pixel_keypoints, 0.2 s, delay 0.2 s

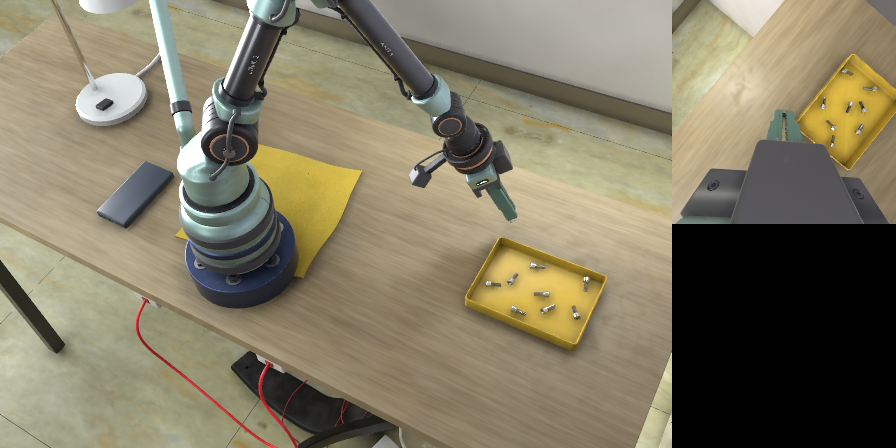R 264 -23 1166, 50 52 69, 6 78 -63, 4. Camera 980, -11 -62 -78

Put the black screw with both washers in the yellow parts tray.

R669469451698534449699550451
